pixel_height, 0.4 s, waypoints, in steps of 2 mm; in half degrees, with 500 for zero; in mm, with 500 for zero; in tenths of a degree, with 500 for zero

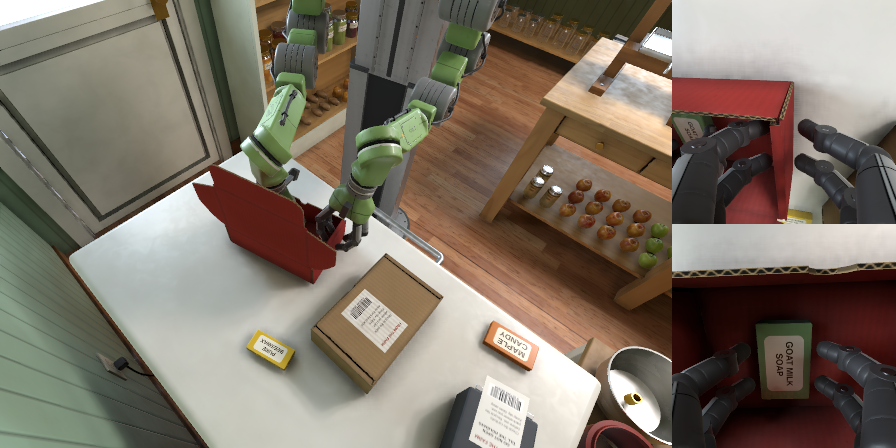R -106 701 488, -1 100 0, 87 1 -48, 60, tips 19 -38 147, 18 38 146, -18 38 146, -18 -37 146. L 33 677 453, -27 95 -15, 84 16 -51, 23, tips 18 20 144, 18 -19 145, -18 -19 144, -18 18 145. Base. Camera 1623, 4 81 59, 100 -5 0

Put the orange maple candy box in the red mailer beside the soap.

R264205497500500500504t500499500i500502500m500502500r500497500 L344226515492475493550t500525502i500475502m500475502r500525502 B500500500
